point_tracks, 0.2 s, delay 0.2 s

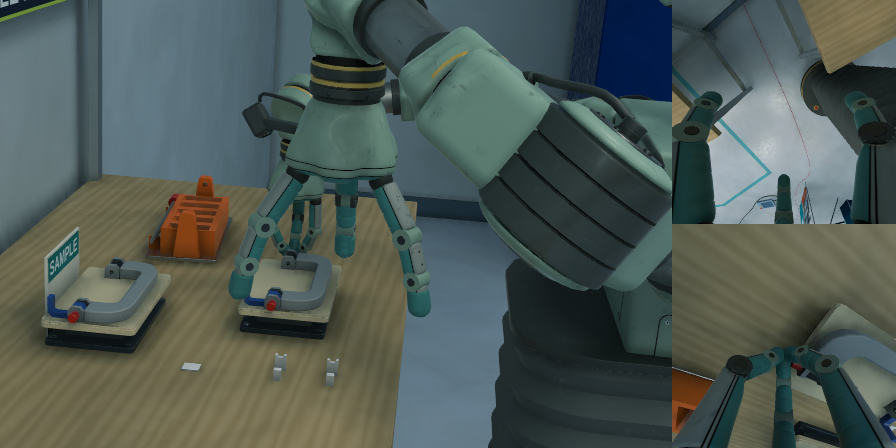R -69 39 1807, -7 95 30, -10 30 -95, 0, tips 0 -7 147, 7 3 147, -7 3 147. L -1 42 929, -6 95 30, 11 -29 95, 142, tips 0 82 147, 71 -41 147, -71 -41 147. Base. Camera 647, 6 -95 -30
0: (296.5, 175.8, 1.771)
1: (293.2, 245.5, 1.817)
2: (291.5, 249.4, 1.798)
3: (0.000, -0.007, 0.147)
4: (0.007, 0.003, 0.147)
5: (-0.007, 0.003, 0.147)
10: (343.2, 132.1, 0.893)
11: (343.8, 242.9, 1.006)
12: (322.4, 309.1, 0.852)
13: (0.000, 0.082, 0.147)
14: (0.071, -0.041, 0.147)
15: (-0.071, -0.041, 0.147)
base: (0.000, 0.000, 0.000)

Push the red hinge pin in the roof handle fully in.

0: (302.0, 164.9, 1.773)
1: (299.4, 232.7, 1.829)
2: (296.1, 240.9, 1.789)
3: (0.000, -0.022, 0.147)
4: (0.020, 0.012, 0.147)
5: (-0.020, 0.012, 0.147)
10: (343.1, 132.4, 0.893)
11: (343.7, 243.1, 1.006)
12: (322.3, 309.5, 0.852)
